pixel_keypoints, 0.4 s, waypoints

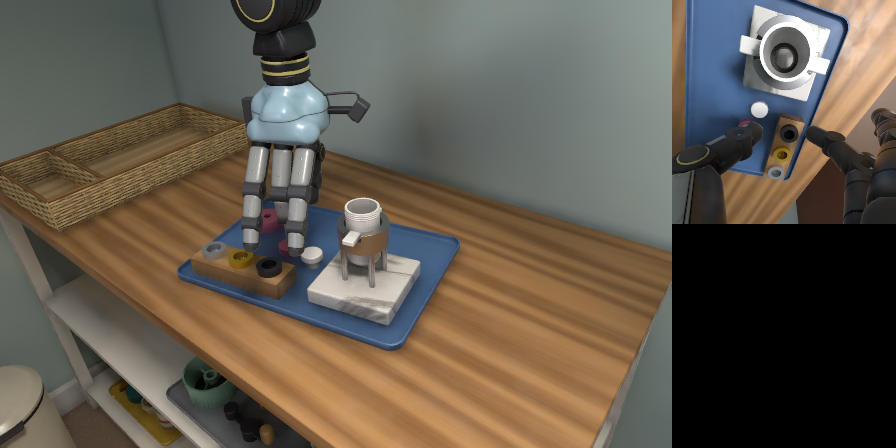R -49 -29 727, 7 86 50, -27 50 -82, 51, tips 0 -38 175, 30 107 169, 0 37 178, -30 107 170. Base. Camera 504, -6 -85 -53

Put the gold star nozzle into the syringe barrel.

R389391571416483563384518572t500498501i500517487m500501500r500517487 B500500500
